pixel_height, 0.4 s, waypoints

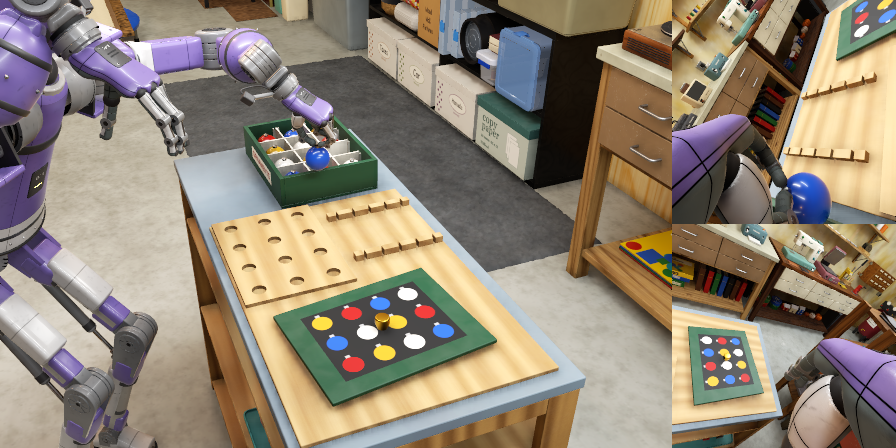R -278 417 905, 0 100 0, 96 0 -29, 96, tips 15 -12 123, 21 106 124, 4 106 125, -13 107 122. L -53 681 1403, 13 97 20, -92 4 40, 0, tips 17 -35 106, 19 -56 108, 7 -44 66, -10 -42 58. Base. Camera 825, -1 53 85, 100 2 0

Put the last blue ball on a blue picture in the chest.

R142135408 L332127144500500500500t501495497i501505497m500499498r500499498
